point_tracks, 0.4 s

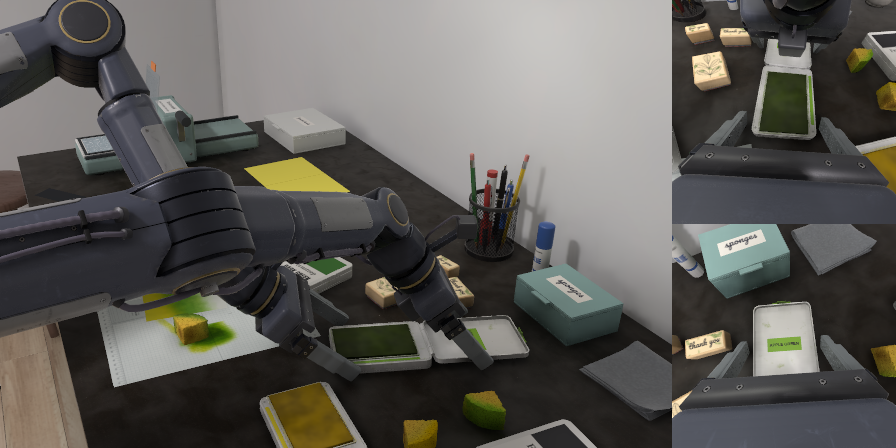R 180 147 954, 61 67 42, 12 45 -89, 104. L 9 158 937, 76 54 37, 12 45 -89, 105. Camera 581, 0 -89 -45
0: (418.7, 274.9, 0.903)
1: (455.5, 306.6, 1.008)
2: (482.1, 360.4, 0.899)
10: (270.8, 296.7, 0.892)
11: (348.4, 371.7, 0.882)
12: (336.6, 315.1, 0.992)

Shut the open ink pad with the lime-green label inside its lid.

0: (418.0, 273.9, 0.902)
1: (454.9, 305.8, 1.007)
2: (481.4, 359.5, 0.897)
